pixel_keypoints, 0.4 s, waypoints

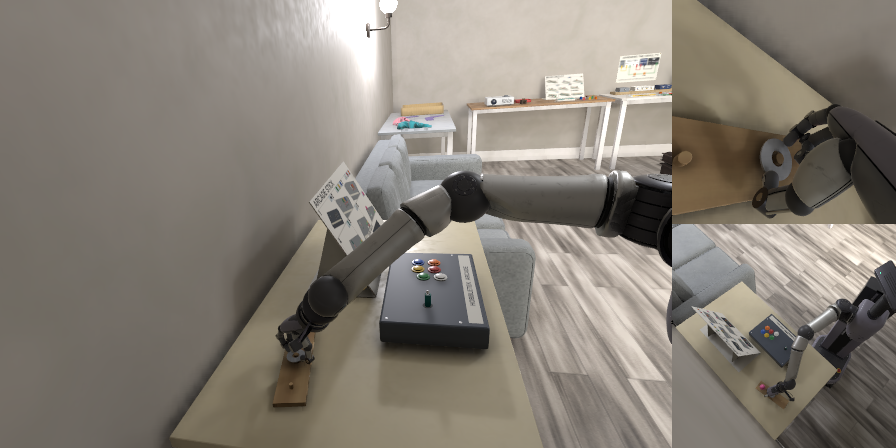R -81 271 785, 7 92 38, -74 -21 64, 20, tips 14 16 91, 14 60 92, 6 37 58, -8 34 52. Base. Camera 553, -9 -92 -37

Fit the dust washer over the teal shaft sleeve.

R453620499463698505455690493t500502499i501495499m500500500r500500500 B500500500
